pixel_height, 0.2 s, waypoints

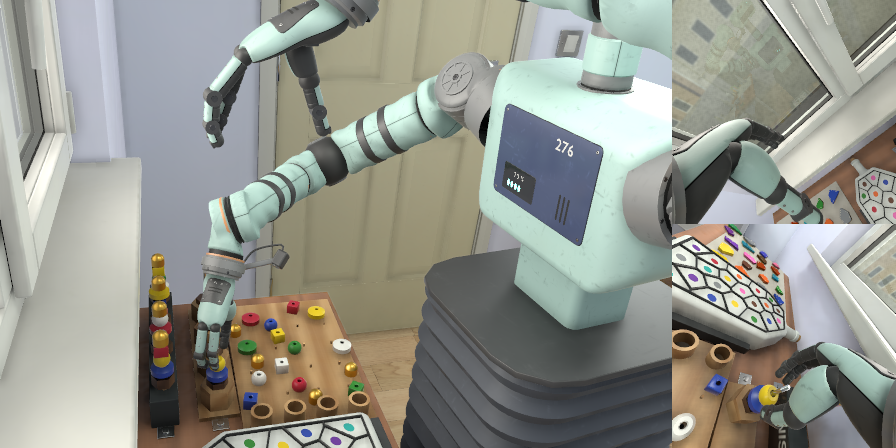R -134 601 740, 0 100 0, -25 0 -97, 36, tips 12 15 104, 20 63 105, 6 63 105. L -45 175 528, 0 100 0, 93 0 37, 81, tips 13 10 103, 18 -89 104, 3 -90 105. Base. Camera 705, 3 45 89, 100 -8 0

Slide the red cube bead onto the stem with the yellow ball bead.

R218335131500500500501t500500500i500500500m500500500 L270127530 B500500500
